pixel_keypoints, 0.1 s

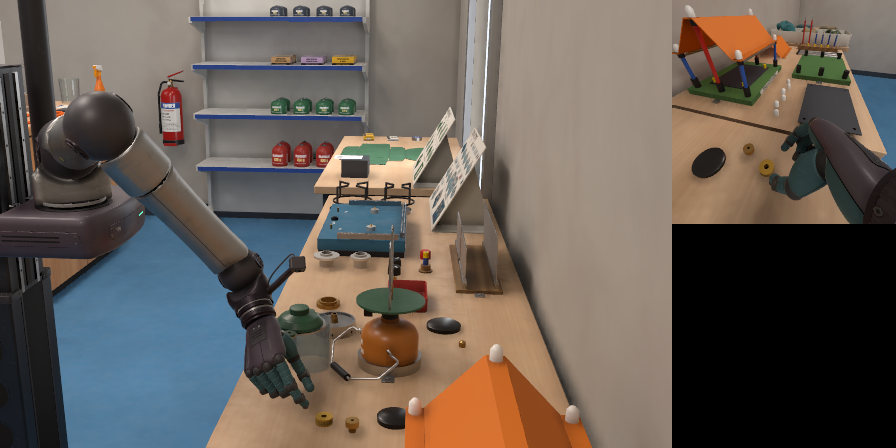R -49 270 1201, 56 81 15, -13 27 -95, 23, tips 15 20 124, 16 74 126, 6 43 74, -10 40 66, -21 39 59. Base. Camera 632, 0 -96 -27

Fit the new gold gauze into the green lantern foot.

R428664501473741503468763499t500500500i500501500m500500500r500500500l500500500 B500500500
